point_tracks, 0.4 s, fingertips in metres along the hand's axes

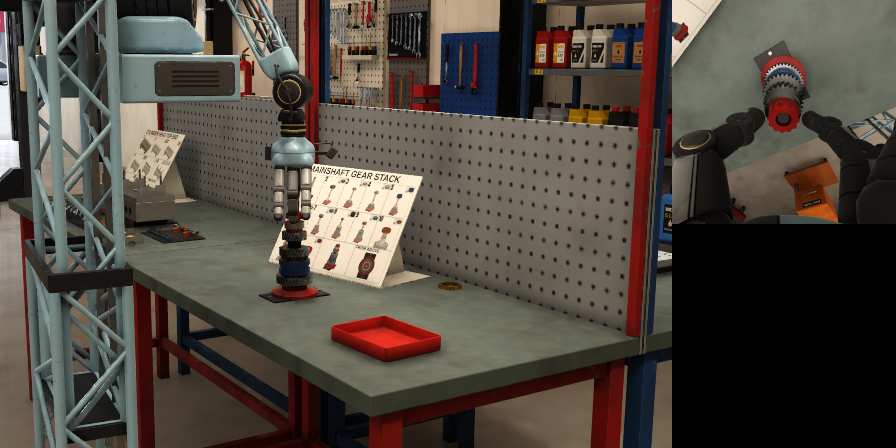R -99 -29 2161, 0 99 17, 2 17 -99, 44, tips 0 -35 175, 30 125 157, 0 32 178, -30 122 159. Camera 544, 1 -99 -17
0: (292.2, 159.1, 2.140)
1: (292.7, 208.3, 2.192)
2: (292.1, 212.6, 2.129)
3 thumb: (0.000, -0.035, 0.175)
4 index: (0.030, 0.125, 0.157)
5 middle: (0.000, 0.032, 0.178)
6 ring: (-0.030, 0.122, 0.159)

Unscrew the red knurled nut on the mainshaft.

0: (292.1, 158.8, 2.141)
1: (299.3, 208.7, 2.183)
2: (285.5, 211.5, 2.140)
3 thumb: (0.000, -0.030, 0.176)
4 index: (0.030, 0.125, 0.156)
5 middle: (0.000, 0.026, 0.178)
6 ring: (-0.030, 0.125, 0.157)
